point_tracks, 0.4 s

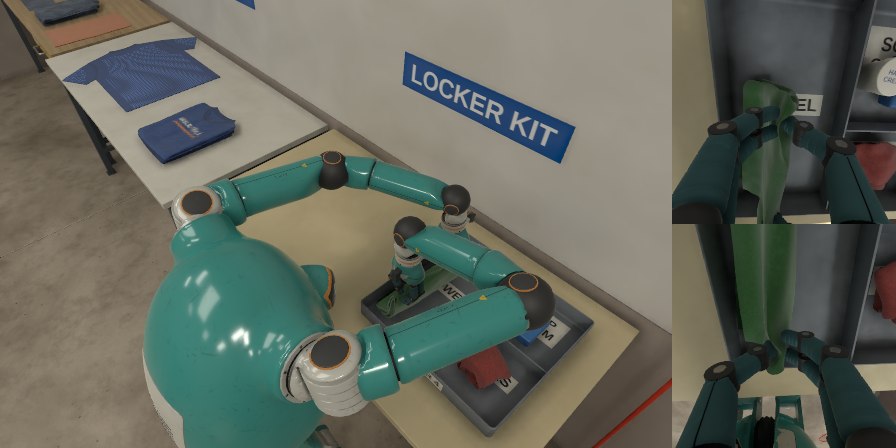R 178 181 1124, 7 70 71, 64 52 -57, 1, tips 0 -14 145, 12 4 147, -12 5 147. L 316 100 1195, 17 67 73, 63 49 -60, 1, tips 0 6 144, 12 -12 147, -12 -12 145. Base. Camera 1856, -3 -70 -72
0: (406.8, 264.5, 1.038)
1: (401.7, 291.5, 1.130)
2: (407.8, 296.5, 1.118)
3: (0.000, -0.014, 0.145)
4: (0.012, 0.004, 0.147)
5: (-0.012, 0.005, 0.147)
10: (452.3, 231.1, 1.108)
11: (454.3, 262.1, 1.188)
12: (448.2, 257.9, 1.201)
13: (0.000, 0.006, 0.144)
14: (0.012, -0.012, 0.147)
15: (-0.012, -0.012, 0.145)
base: (0.000, 0.000, 0.000)

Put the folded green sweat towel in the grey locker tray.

0: (416.4, 284.5, 1.046)
1: (411.7, 309.8, 1.137)
2: (417.5, 314.6, 1.126)
3: (0.000, 0.014, 0.130)
4: (0.012, -0.019, 0.134)
5: (-0.012, -0.018, 0.134)
10: (459.6, 250.8, 1.114)
11: (463.3, 279.4, 1.195)
12: (457.4, 275.4, 1.207)
13: (0.000, -0.018, 0.129)
14: (0.012, 0.011, 0.136)
15: (-0.012, 0.006, 0.137)
